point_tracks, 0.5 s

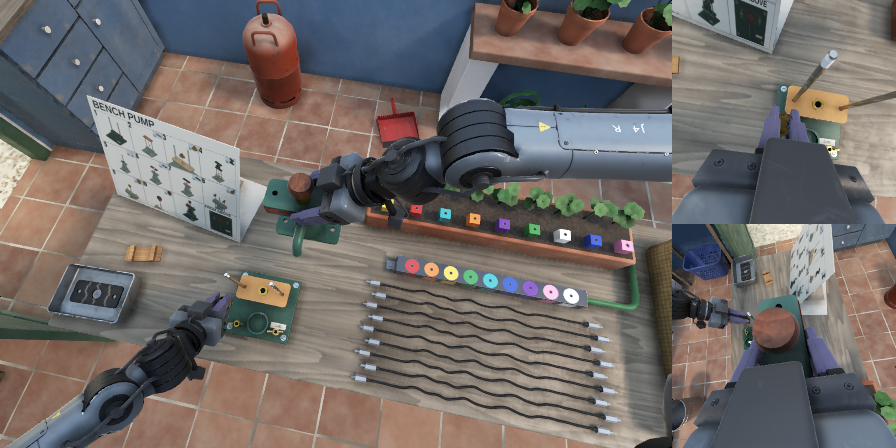R -52 -41 547, -72 12 69, 19 -91 36, 60. L -266 177 736, 12 -29 95, 98 18 -7, 15. Base. Camera 879, 0 -36 -93
0: (358.0, 185.1, 0.465)
1: (299.2, 220.4, 0.533)
2: (309.7, 179.1, 0.562)
10: (191.6, 331.4, 0.622)
11: (227.1, 300.9, 0.735)
12: (212.6, 298.0, 0.738)
base: (0.000, 0.000, 0.000)

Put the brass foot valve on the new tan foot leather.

0: (359.4, 183.4, 0.461)
1: (300.2, 216.1, 0.530)
2: (309.4, 179.9, 0.555)
10: (234.4, 319.3, 0.645)
11: (259.6, 290.9, 0.758)
12: (251.3, 289.2, 0.759)
base: (0.000, 0.000, 0.001)
